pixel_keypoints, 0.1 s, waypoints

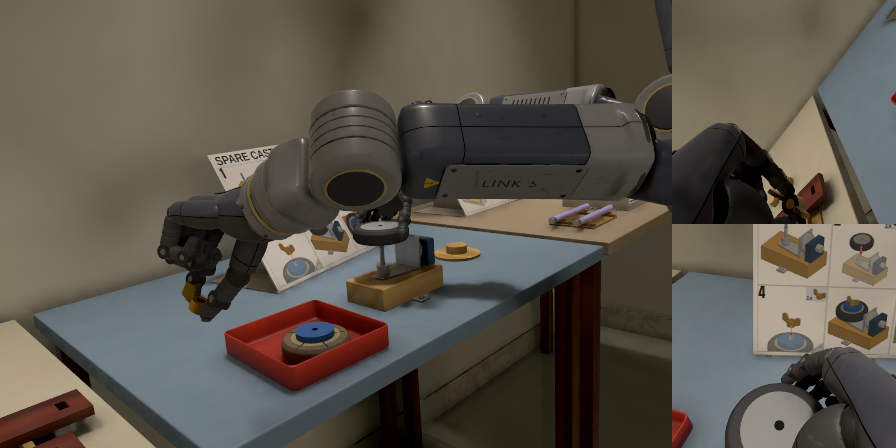R 76 4 933, -36 92 -16, -60 -9 79, 90, tips 14 -8 124, 21 97 125, 4 98 125, -13 94 122, -28 93 108. L -133 72 536, -42 87 28, 61 49 -62, 6, tips 15 -30 124, 16 -59 126, 7 -43 68, -10 -41 60, -22 -41 55. Base. Camera 1130, -9 -98 -20

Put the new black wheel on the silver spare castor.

R567412501563510507525502496t500522503i499486501m500491500r500498500l500500500 L410445501370616504361598497t500496499i500504499m500499500r500500500l500500500 B500500500
